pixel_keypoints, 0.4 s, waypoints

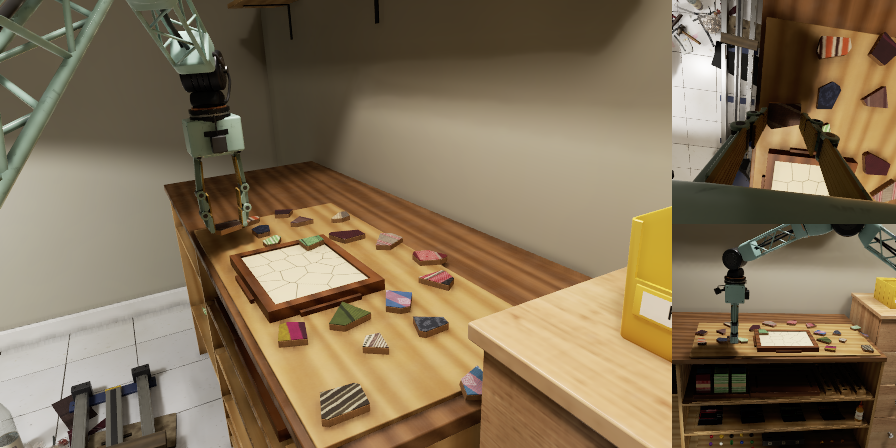R -263 -13 1129, 7 94 34, 90 -21 37, 63. Base. Camera 1230, -7 -94 -33

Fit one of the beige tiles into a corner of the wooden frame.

R394423452390507438412491465
